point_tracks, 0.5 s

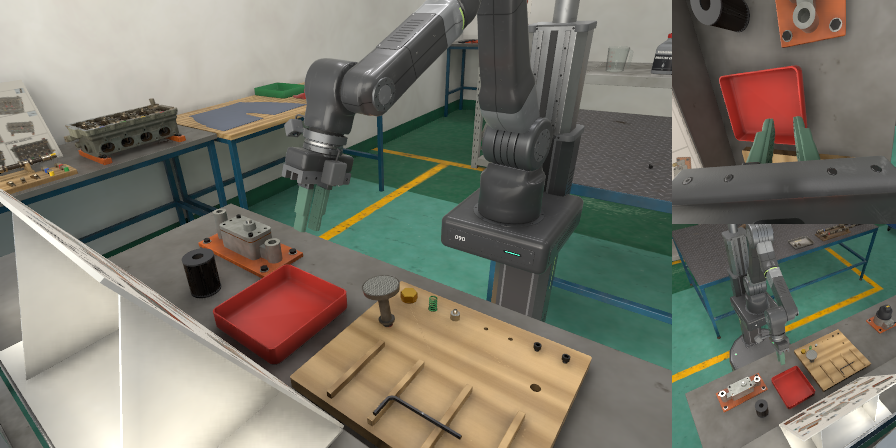R -47 -1 723, -21 94 26, 68 -5 73, 22. Base. Camera 465, -7 -88 -46
0: (321.2, 151.2, 0.691)
1: (297.6, 222.9, 0.707)
2: (315.7, 221.7, 0.738)
base: (0.000, 0.000, 0.000)

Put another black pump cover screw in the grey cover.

0: (380.6, 160.2, 0.641)
1: (363.0, 240.9, 0.641)
2: (365.1, 236.0, 0.681)
